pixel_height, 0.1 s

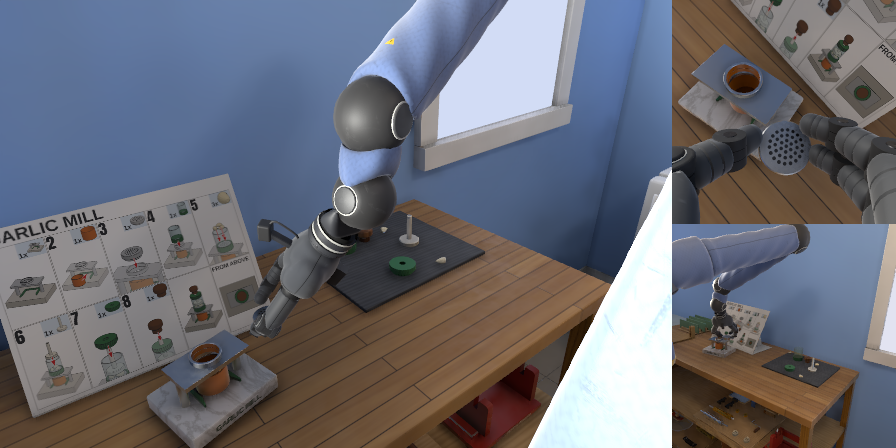R -127 434 577, -57 79 23, 20 -14 97, 36, tips 0 -31 176, 15 23 176, -15 33 178. Base. Camera 583, -2 45 89, 100 5 0

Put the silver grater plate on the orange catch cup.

R246329146500497500485t500508498i500500500m500488497 B500500500
